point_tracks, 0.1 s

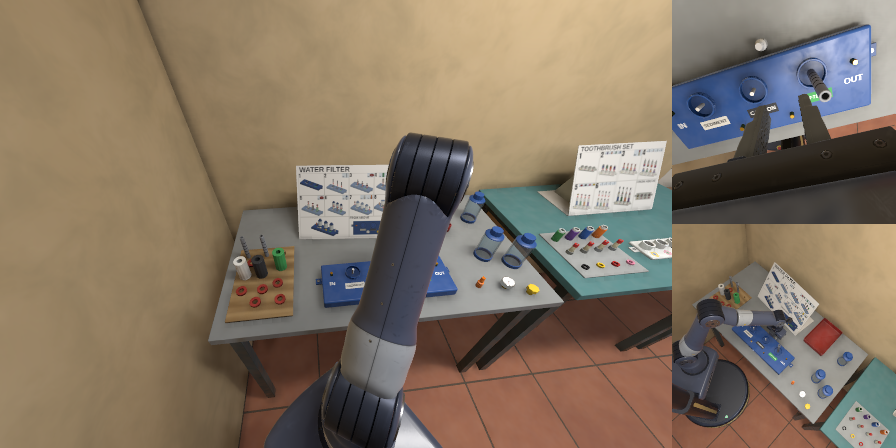R 237 43 787, 0 74 67, 99 -8 8, 34. Base. Camera 731, 0 -74 -67
0: (417.0, 207.0, 0.707)
1: (400.5, 237.0, 0.785)
2: (416.7, 235.6, 0.789)
base: (0.000, 0.000, 0.000)

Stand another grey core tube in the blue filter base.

0: (398.4, 204.1, 0.709)
1: (383.7, 234.3, 0.787)
2: (400.0, 233.0, 0.792)
